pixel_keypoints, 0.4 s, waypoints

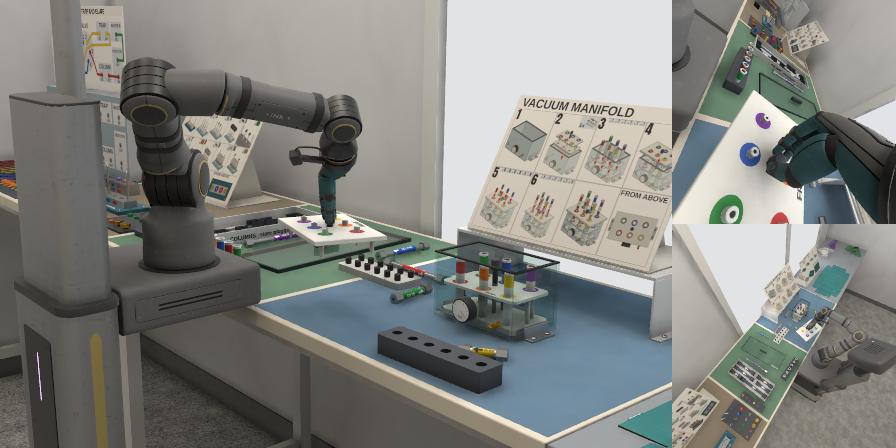R -14 -16 1653, 1 97 24, -10 -24 97, 10, tips 13 27 104, 17 49 105, 3 50 105. Base. Camera 553, 0 -97 -23

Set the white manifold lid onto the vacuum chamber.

R522383468519485471524482465t501515495i499491497m500495498 B500500500
